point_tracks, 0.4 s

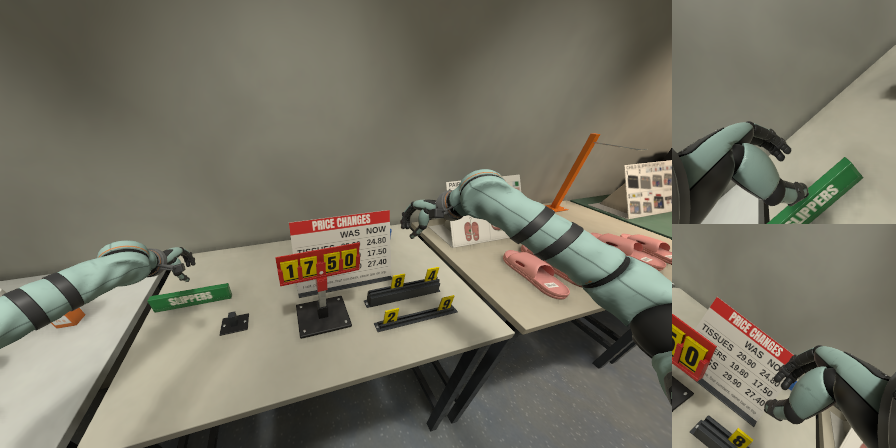R 191 16 583, -25 76 60, -24 -65 72, 22, tips 12 22 105, 20 57 105, 6 57 105. L -424 134 643, 6 70 71, 25 68 -69, 40, tips 13 -13 105, 20 -66 105, 5 -65 105. Base. Camera 628, 0 -86 -52
0: (432.1, 189.8, 0.511)
1: (412.5, 234.6, 0.567)
2: (404.7, 223.7, 0.598)
3: (0.012, 0.022, 0.105)
4: (0.020, 0.057, 0.105)
5: (0.006, 0.057, 0.105)
10: (161.5, 242.9, 0.558)
11: (184.9, 278.5, 0.622)
12: (189.2, 261.3, 0.664)
13: (0.013, -0.013, 0.105)
14: (0.020, -0.066, 0.105)
15: (0.005, -0.065, 0.105)
base: (0.000, 0.000, 0.000)

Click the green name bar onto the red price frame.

0: (442.2, 189.5, 0.513)
1: (421.9, 234.3, 0.569)
2: (413.5, 223.4, 0.600)
10: (162.1, 256.0, 0.613)
11: (180.3, 286.1, 0.683)
12: (184.1, 269.1, 0.721)
